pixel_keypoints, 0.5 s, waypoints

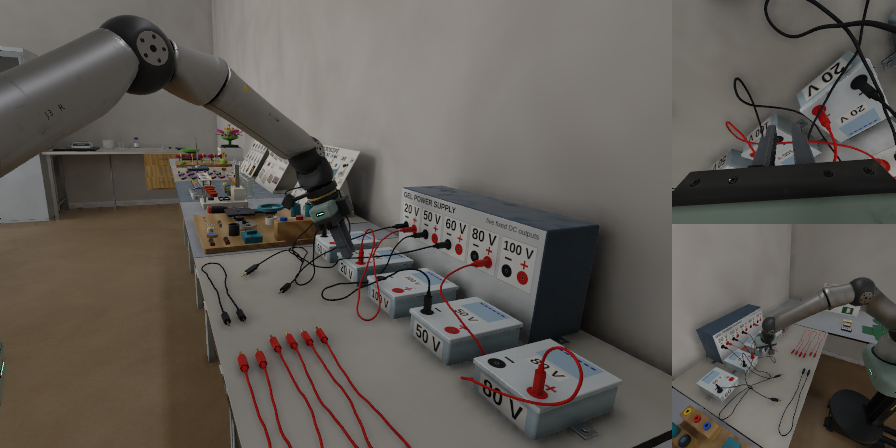R 26 57 878, 39 90 21, 28 -34 90, 19. Base. Camera 375, 3 -97 -25

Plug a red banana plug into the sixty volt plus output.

R505480349500571390512558385 B500500500
